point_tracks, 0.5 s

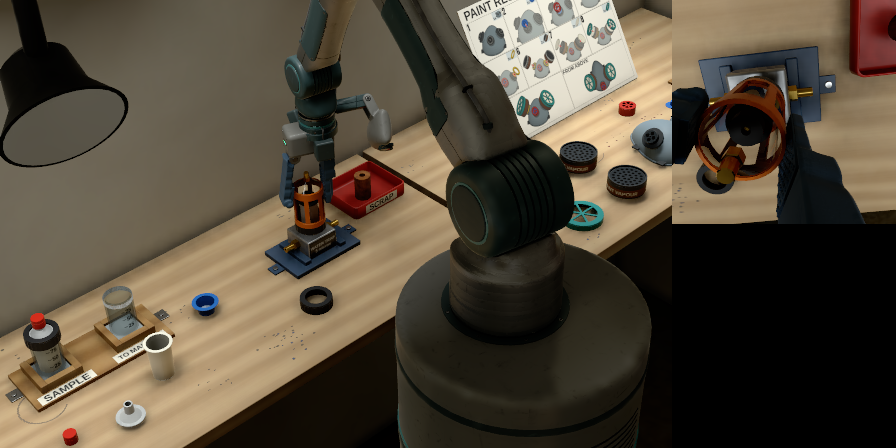R -23 -55 2012, 6 79 61, 96 -22 20, 58. Base. Camera 1279, -6 -80 -60
0: (317.4, 136.3, 1.939)
1: (301.2, 197.1, 2.004)
2: (342.6, 187.8, 2.020)
base: (0.000, 0.000, 0.000)

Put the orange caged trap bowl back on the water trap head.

0: (318.0, 139.6, 1.931)
1: (304.5, 196.1, 2.007)
2: (341.1, 195.8, 2.000)
